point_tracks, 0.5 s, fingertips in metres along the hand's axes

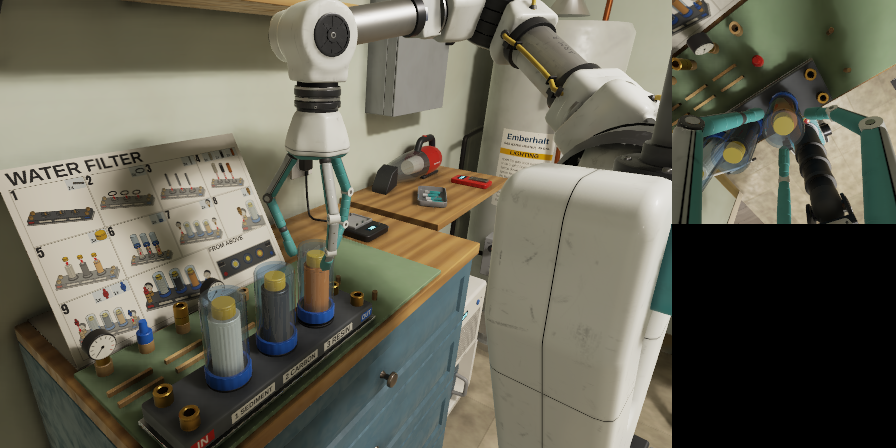R -28 40 629, -2 93 37, 99 8 -15, 59, tips 0 -36 199, 31 18 199, -31 18 200. Base. Camera 433, 2 -93 -38
0: (316.2, 170.9, 0.584)
1: (289.7, 248.0, 0.635)
2: (342.5, 252.9, 0.623)
3 thumb: (0.000, -0.036, 0.199)
4 index: (0.031, 0.018, 0.199)
5 middle: (-0.031, 0.018, 0.200)
base: (0.000, 0.000, 0.000)

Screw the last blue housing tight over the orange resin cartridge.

0: (316.4, 170.8, 0.584)
1: (301.9, 261.1, 0.595)
2: (328.6, 240.8, 0.662)
3 thumb: (0.000, -0.036, 0.200)
4 index: (0.032, 0.018, 0.199)
